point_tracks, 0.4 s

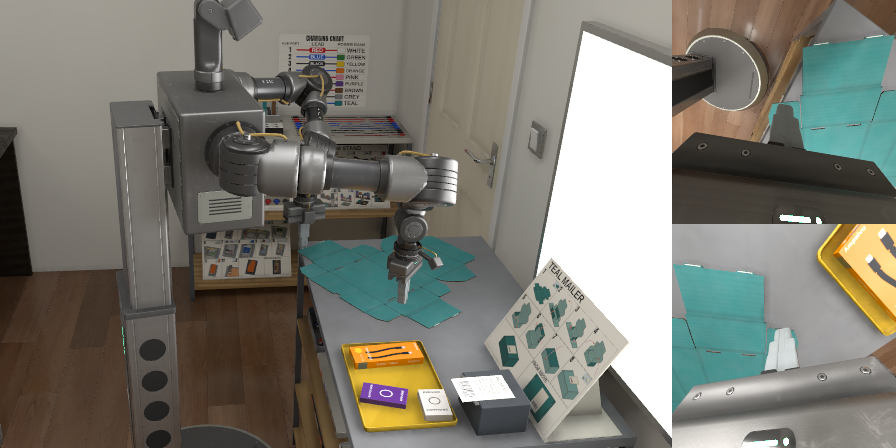R 168 187 1845, -5 90 42, -47 35 -81, 0. L -94 50 2104, -5 90 43, 92 -12 36, 0. Base. Camera 1821, 5 -90 -43
0: (405.9, 255.0, 1.794)
1: (403.0, 295.3, 1.853)
2: (399.9, 298.7, 1.837)
10: (303.6, 202.1, 2.053)
11: (305.6, 239.9, 2.107)
12: (299.0, 240.8, 2.100)
base: (0.000, 0.000, 0.000)

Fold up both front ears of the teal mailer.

0: (405.9, 267.6, 1.820)
1: (403.1, 307.0, 1.880)
2: (400.0, 310.5, 1.863)
10: (305.3, 214.3, 2.076)
11: (307.2, 251.3, 2.131)
12: (300.8, 252.2, 2.124)
